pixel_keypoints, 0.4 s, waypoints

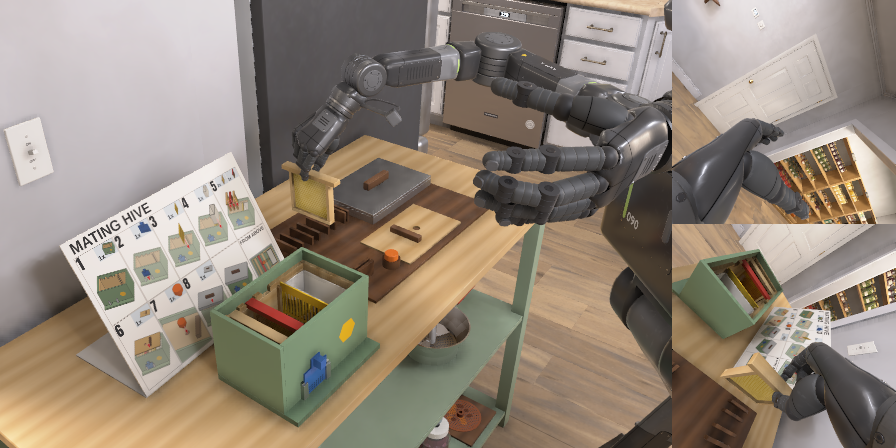R -52 -104 1380, -27 67 69, -62 43 -66, 7, tips 15 31 124, 15 61 125, 7 45 63, -10 42 56, -22 42 51. L 130 -78 537, -97 -24 9, 23 -65 73, 96, tips 15 12 123, 21 -106 124, 4 -106 125, -13 -107 122, -28 -104 102. Camera 889, 0 -85 -53

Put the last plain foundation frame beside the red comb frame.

R480370382467441388460449390t501515495i502486495m500500500r500500500l500500500 L816405499667298499659418499
